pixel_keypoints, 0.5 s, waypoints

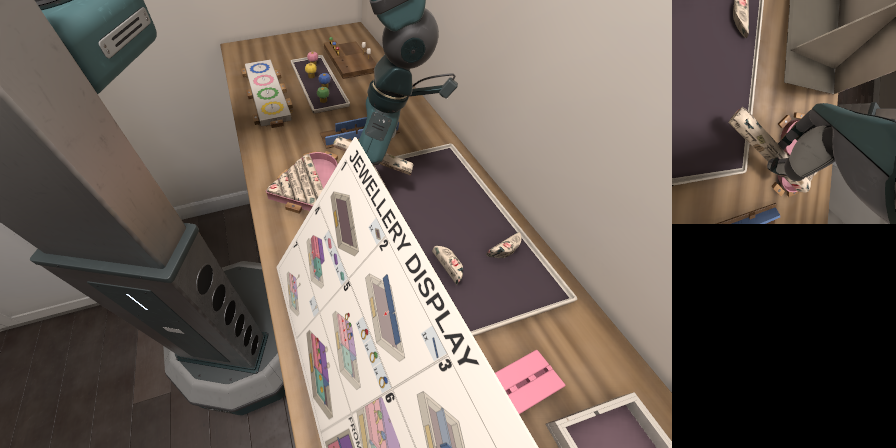R 75 -141 651, 2 4 100, -41 91 -2, 9, tips 15 29 124, 15 61 126, 7 45 63. Base. Camera 1396, -2 -60 -80

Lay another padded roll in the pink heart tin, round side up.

R494346571499401545490406542t500508498i501493498m500500500 B500500500
